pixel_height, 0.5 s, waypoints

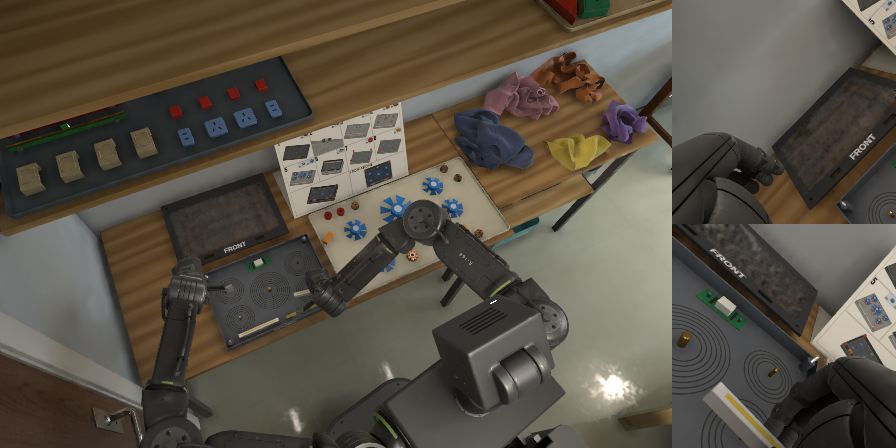R -10 1280 473, 1 100 0, -33 0 94, 6, tips 13 30 105, 20 49 105, 6 48 106, -9 35 49, -18 35 44. L -276 1078 414, 0 100 0, 34 0 -94, 81, tips 13 10 103, 18 -89 104, 3 -90 105, -11 -90 102, -24 -88 86. Base. Camera 1362, 4 88 47, 100 -4 0

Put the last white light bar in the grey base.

R303304047500488501494t500509497i499496499m500494498r500501499l501499501 L200280283500500500500
